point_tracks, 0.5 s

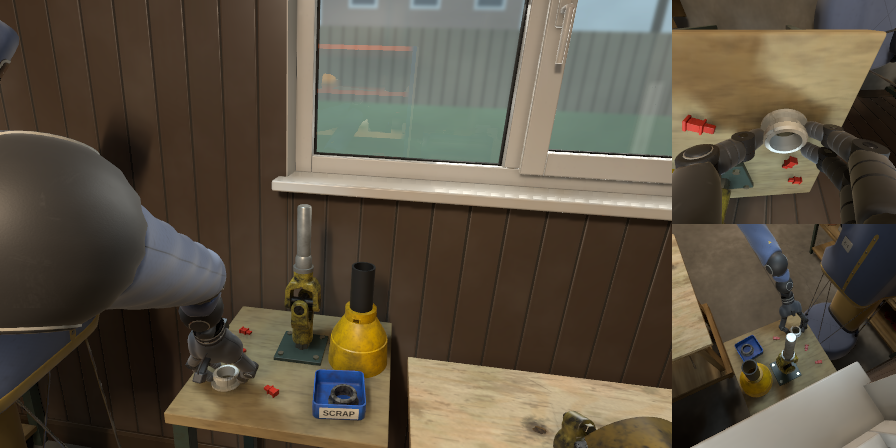R -247 336 916, -2 70 72, -97 -18 15, 47, tips 0 -35 176, 15 35 178, -15 34 178. Base. Camera 1340, 4 -95 -31
0: (215.7, 346.2, 0.830)
1: (239.6, 375.3, 0.911)
2: (211.9, 368.2, 0.921)
3: (0.000, -0.035, 0.176)
4: (0.015, 0.035, 0.178)
5: (-0.015, 0.034, 0.178)
base: (0.000, 0.000, 0.000)

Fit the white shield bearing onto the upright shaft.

0: (221.3, 308.7, 0.820)
1: (243.0, 341.6, 0.900)
2: (221.7, 335.2, 0.911)
3: (0.000, -0.020, 0.172)
4: (0.015, 0.023, 0.175)
5: (-0.015, 0.021, 0.175)
